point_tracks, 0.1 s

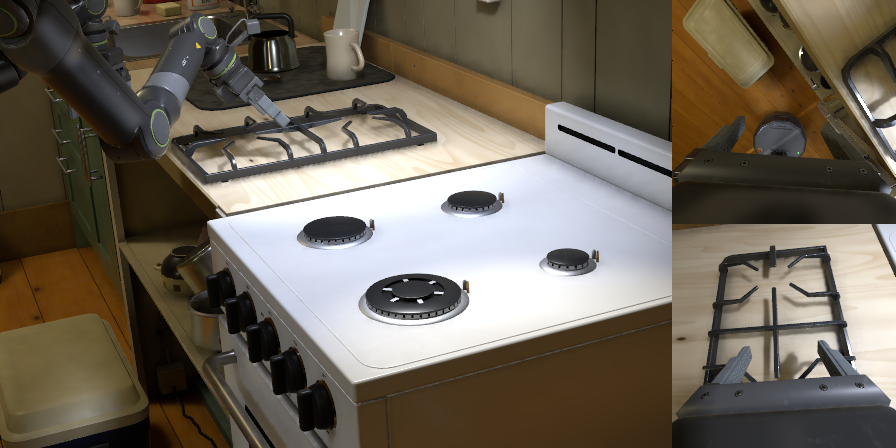R -117 -203 2061, 63 60 49, 38 31 -87, 95. L -441 -208 2095, 7 93 35, 92 8 -38, 110. Camera 606, -7 -93 -35
0: (226.8, 69.2, 2.002)
1: (261.0, 105.9, 2.111)
2: (281.9, 119.7, 2.011)
10: (90.0, 48.4, 2.053)
11: (128.6, 113.3, 2.070)
12: (70.3, 110.4, 2.120)

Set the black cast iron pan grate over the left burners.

0: (222.0, 68.9, 2.012)
1: (256.7, 104.8, 2.121)
2: (277.3, 118.6, 2.021)
10: (89.2, 48.3, 2.053)
11: (127.9, 113.2, 2.071)
12: (69.7, 110.3, 2.121)
